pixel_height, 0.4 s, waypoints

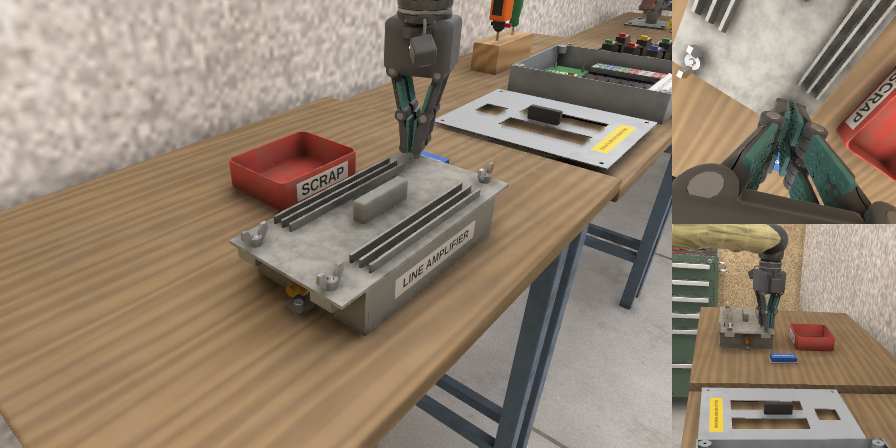R 101 261 645, 0 100 0, -91 0 42, 3. Camera 352, -1 52 85, 100 1 0

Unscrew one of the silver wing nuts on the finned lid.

R415134091500494500497
